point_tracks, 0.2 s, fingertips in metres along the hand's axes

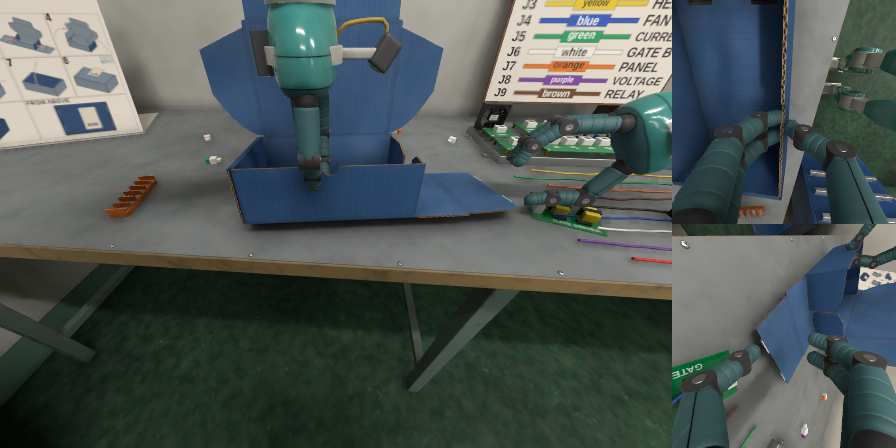R 275 -66 317, -78 33 53, -53 -80 -29, 52, tips 0 -35 145, 12 34 146, -12 34 146. L -27 -59 269, 0 76 65, 5 65 -76, 0, tips 0 7 145, 12 -7 146, -12 -7 146. Base. Head 0 42. Camera 1024, 0 -74 -67
0: (661.1, 129.8, 0.253)
1: (536.1, 197.5, 0.327)
2: (521.7, 154.1, 0.307)
3 thumb: (0.000, -0.035, 0.145)
4 index: (0.012, 0.034, 0.146)
5 middle: (-0.012, 0.034, 0.146)
10: (303.0, 47.4, 0.191)
11: (312.5, 178.4, 0.261)
12: (313.0, 170.3, 0.277)
13 thumb: (0.000, 0.007, 0.145)
14 index: (0.012, -0.007, 0.146)
15 middle: (-0.012, -0.007, 0.146)
base: (0.000, 0.000, 0.000)
head: (0.001, 0.734)

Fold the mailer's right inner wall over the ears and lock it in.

0: (661.2, 129.9, 0.253)
1: (536.2, 197.6, 0.327)
2: (521.8, 154.3, 0.307)
10: (303.6, 19.8, 0.194)
11: (312.1, 158.9, 0.257)
12: (312.7, 153.0, 0.273)
13 thumb: (0.000, -0.017, 0.129)
14 index: (0.012, 0.013, 0.136)
15 middle: (-0.012, 0.012, 0.136)
head: (0.002, 0.734)
